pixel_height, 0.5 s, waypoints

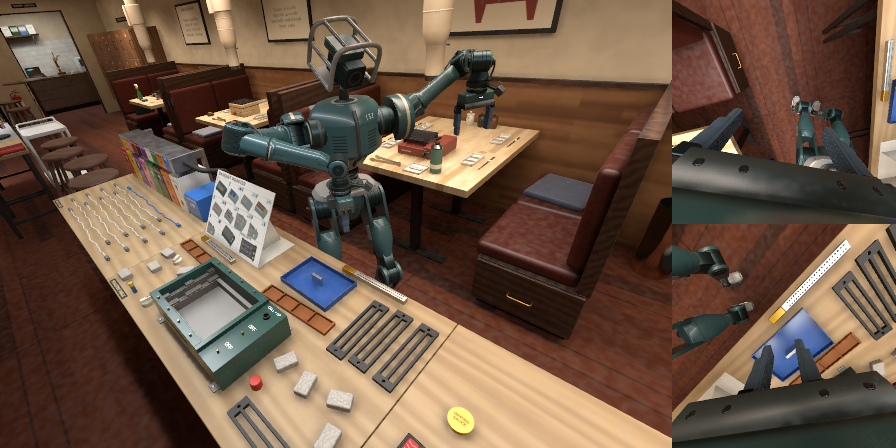R -28 590 913, 0 100 0, 25 0 -97, 30. L 434 382 1140, 0 100 0, -95 0 -32, 110. Base. Camera 814, -5 54 84, 100 9 0

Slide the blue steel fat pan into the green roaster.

R319255122501594500500 L471127432
